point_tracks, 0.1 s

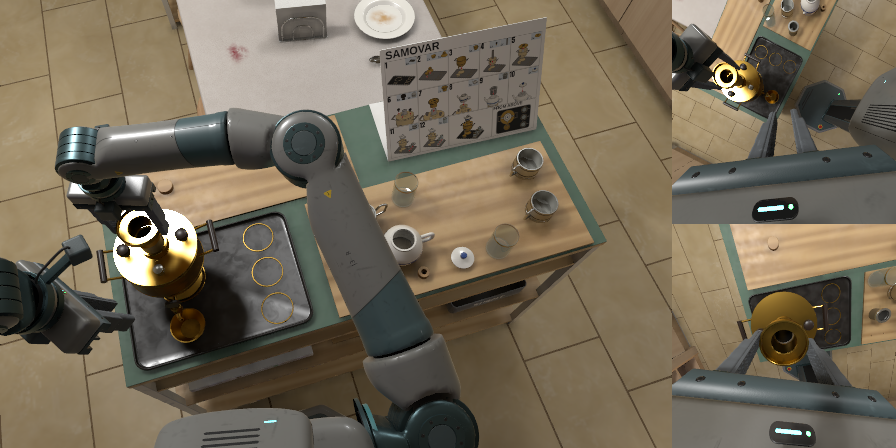R -377 5 1076, 1 42 91, 100 3 -2, 83. L -321 132 817, 15 23 96, 79 56 -26, 26. Base. Camera 1294, 0 -41 -91
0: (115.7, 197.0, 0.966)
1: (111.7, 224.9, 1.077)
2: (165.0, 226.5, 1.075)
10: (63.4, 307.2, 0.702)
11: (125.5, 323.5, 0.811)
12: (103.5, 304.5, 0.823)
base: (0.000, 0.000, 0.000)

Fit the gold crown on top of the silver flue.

0: (116.3, 197.8, 0.969)
1: (114.8, 225.5, 1.079)
2: (162.8, 227.0, 1.078)
10: (63.3, 307.5, 0.701)
11: (125.5, 323.7, 0.811)
12: (103.5, 304.7, 0.823)
